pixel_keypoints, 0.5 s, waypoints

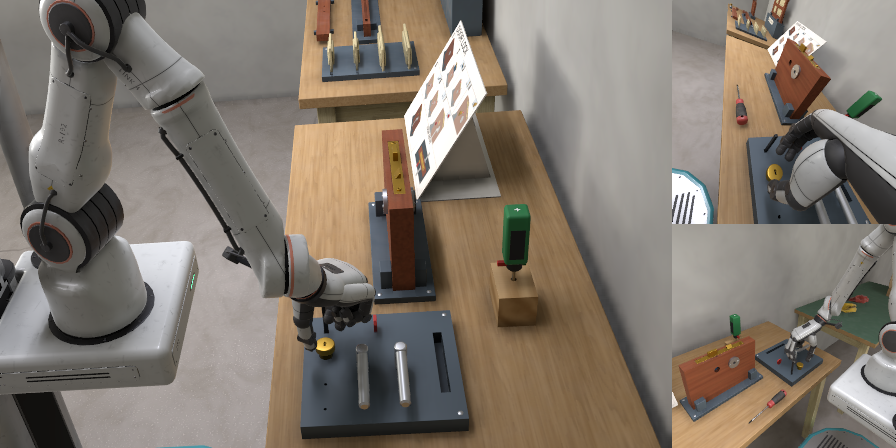R -22 181 1363, -4 77 64, 60 -49 63, 46, tips 21 33 177, 34 100 178, 9 100 178, -14 57 94, -30 55 85. Base. Camera 1021, -8 -82 -57

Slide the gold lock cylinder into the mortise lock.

R490598511479685514497658507t500510500i500492500m500491500r500500500l500501499 B500500500
